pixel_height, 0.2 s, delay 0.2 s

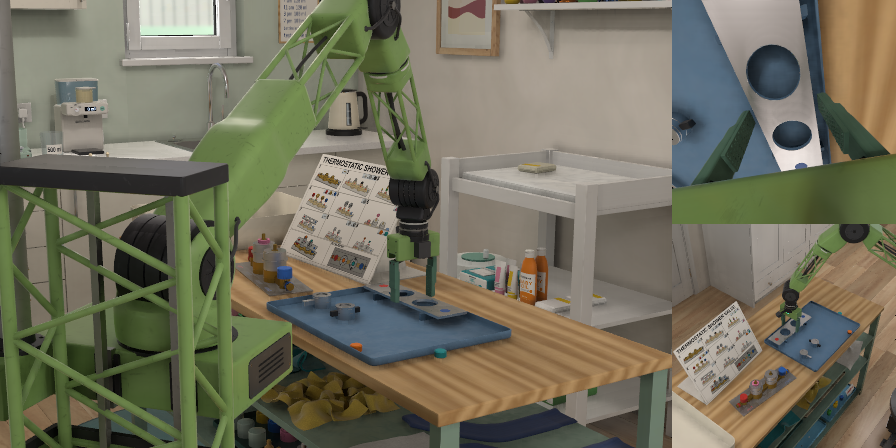R 169 595 2121, 0 100 0, 86 0 51, 84. Base. Camera 628, 0 20 98, 100 0 0

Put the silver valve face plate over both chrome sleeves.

R412297026500500500495 B500500500
